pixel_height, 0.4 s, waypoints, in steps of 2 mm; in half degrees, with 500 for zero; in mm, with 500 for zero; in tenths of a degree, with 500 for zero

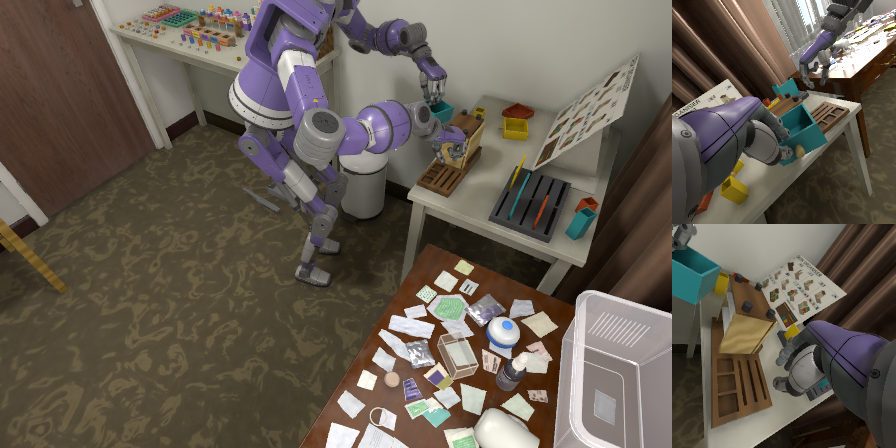R 306 717 915, 17 98 5, 95 -18 26, 17, tips 15 31 124, 24 63 125, 6 63 125, -10 40 66. L 293 687 1181, 5 96 -28, -58 25 78, 0, tips 15 -40 124, 24 -54 126, 6 -55 125, -10 -43 56. Base. Camera 1590, -2 74 68, 100 3 0

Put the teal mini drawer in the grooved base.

R447157436500500500499t500500500i500499500m500499500r500500499 L426130403504474487500t501489496i498508497m500506497r500501501 B500500500
